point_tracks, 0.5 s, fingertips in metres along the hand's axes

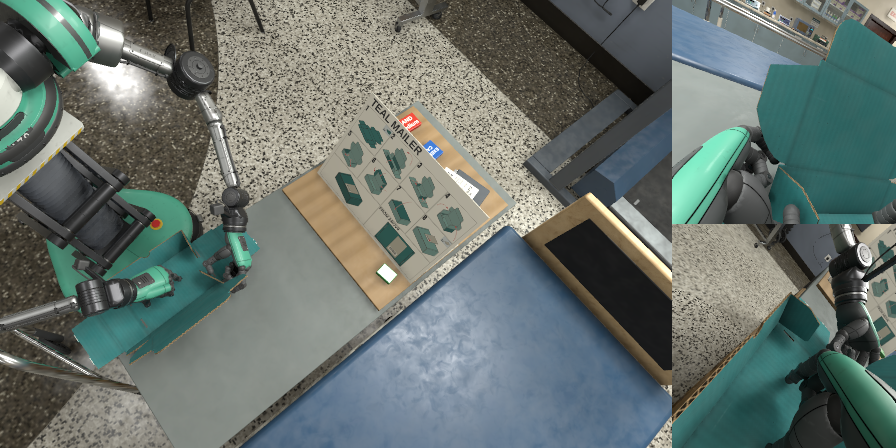R -441 167 1097, -2 47 88, 70 -63 34, 56, tips 14 -2 125, 13 94 127, 6 45 63, -10 43 56, -22 42 51. L -300 150 1090, -63 77 12, -76 -64 15, 31, tips 16 -15 107, 16 -78 108, 6 -44 74, -10 -41 66, -21 -39 59. Base. Camera 1141, 12 -37 -92
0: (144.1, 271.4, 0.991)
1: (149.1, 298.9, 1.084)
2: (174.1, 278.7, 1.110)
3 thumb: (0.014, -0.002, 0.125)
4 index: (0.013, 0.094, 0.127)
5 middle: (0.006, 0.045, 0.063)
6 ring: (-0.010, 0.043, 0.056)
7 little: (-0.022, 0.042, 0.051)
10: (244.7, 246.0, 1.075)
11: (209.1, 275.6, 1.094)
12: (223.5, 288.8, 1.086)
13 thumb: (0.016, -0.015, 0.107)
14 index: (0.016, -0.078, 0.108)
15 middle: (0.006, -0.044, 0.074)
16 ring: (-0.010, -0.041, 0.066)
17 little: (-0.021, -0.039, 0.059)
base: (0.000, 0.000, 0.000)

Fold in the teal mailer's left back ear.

0: (146.1, 273.1, 1.002)
1: (152.1, 298.5, 1.097)
2: (172.1, 282.4, 1.119)
3 thumb: (0.015, 0.001, 0.126)
4 index: (0.015, 0.092, 0.127)
5 middle: (0.006, 0.044, 0.065)
6 ring: (-0.010, 0.042, 0.057)
7 little: (-0.022, 0.041, 0.053)
10: (240.9, 254.4, 1.077)
11: (206.7, 285.1, 1.095)
12: (217.8, 295.5, 1.089)
13 thumb: (0.016, -0.021, 0.106)
14 index: (0.016, -0.069, 0.107)
base: (0.000, 0.000, 0.001)
